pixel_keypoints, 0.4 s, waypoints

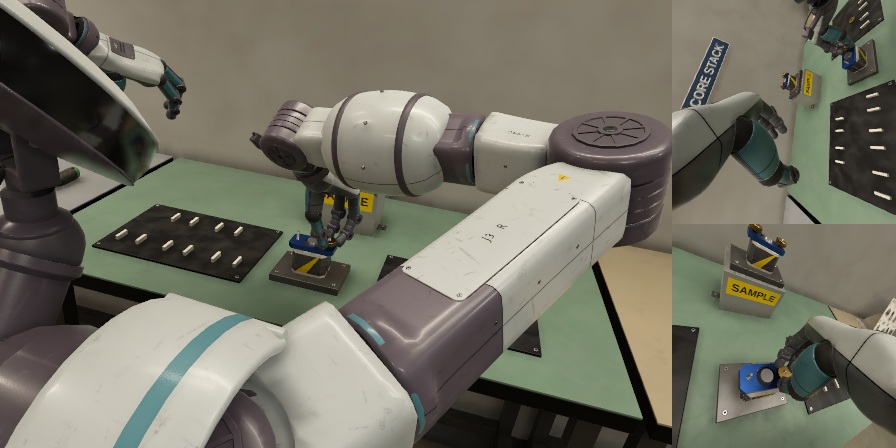R -14 25 982, -9 89 44, 75 -23 62, 14, tips 16 41 152, 35 73 154, 9 77 154. L -357 -211 960, -16 48 86, -93 21 -29, 68, tips 22 -14 154, 30 -102 155, 6 -102 155. Base. Camera 1412, 9 -89 -44

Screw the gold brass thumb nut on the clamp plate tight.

R497430500487518505497516493t511519494i497491496m499488495 L299260499284336499335325500t500500500i500500500m500499500 B500500500
